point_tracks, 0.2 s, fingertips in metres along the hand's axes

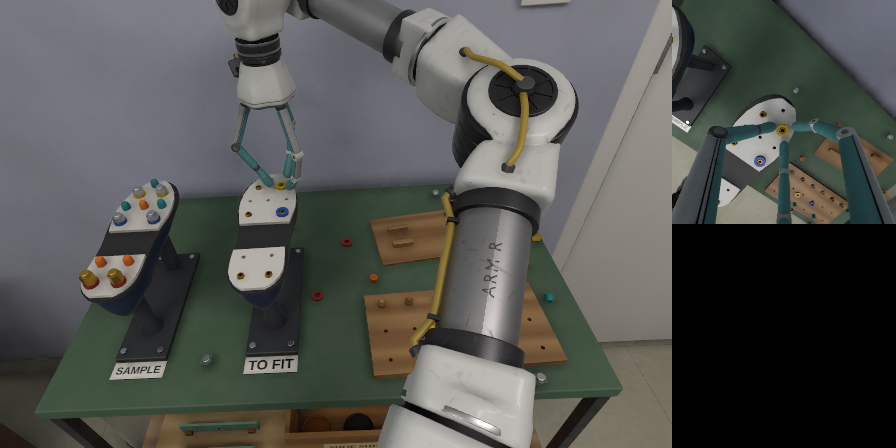R -93 -78 705, 6 74 67, 98 -16 10, 28, tips 0 -20 200, 18 10 200, -17 10 199. Base. Camera 590, -6 -74 -67
0: (269.5, 113.0, 0.625)
1: (267.0, 179.7, 0.703)
2: (294.6, 175.5, 0.708)
3 thumb: (0.000, -0.020, 0.200)
4 index: (0.018, 0.010, 0.200)
5 middle: (-0.017, 0.010, 0.199)
base: (0.000, 0.000, 0.000)

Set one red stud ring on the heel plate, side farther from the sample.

0: (285.4, 104.1, 0.620)
1: (281.0, 172.3, 0.698)
2: (308.9, 168.1, 0.702)
3 thumb: (0.000, -0.020, 0.199)
